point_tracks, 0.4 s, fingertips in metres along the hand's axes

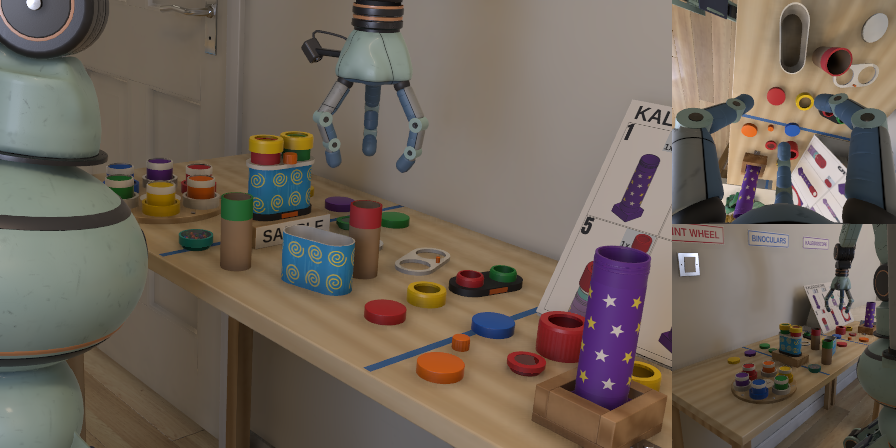R 40 -85 1125, -5 95 31, 89 -10 45, 77, tips 0 -46 146, 40 23 147, -40 23 146. Base. Camera 451, 6 -95 -30
0: (374.4, 53.3, 1.087)
1: (332.6, 155.4, 1.103)
2: (402.3, 150.1, 1.147)
3 thumb: (0.000, -0.046, 0.146)
4 index: (0.040, 0.023, 0.147)
5 middle: (-0.040, 0.023, 0.146)
base: (0.000, 0.000, 0.000)

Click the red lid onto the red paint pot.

0: (398.2, 126.9, 1.073)
1: (356.3, 229.8, 1.086)
2: (425.1, 221.0, 1.132)
3 thumb: (0.000, -0.047, 0.146)
4 index: (0.040, 0.024, 0.147)
5 middle: (-0.041, 0.024, 0.146)
